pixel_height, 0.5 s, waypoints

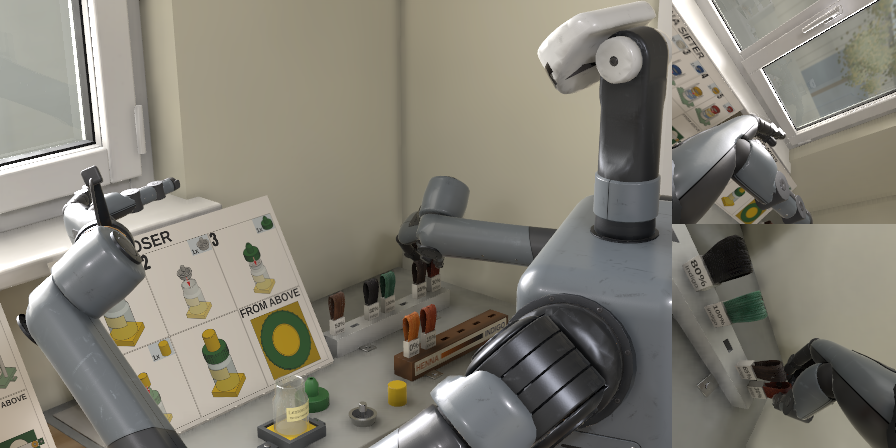R 155 745 1916, 40 79 47, -75 0 66, 8, tips 17 35 123, 25 60 124, 6 59 124, -13 40 64. L -258 401 1283, 45 -12 89, 85 -25 -46, 96, tips 17 13 122, 29 -106 124, 6 -107 125, -18 -107 121. Camera 839, -1 33 94, 100 3 0

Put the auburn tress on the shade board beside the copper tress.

R445253124500500500492t502517493i499490497m500493497r500500495 L130191438500500500500
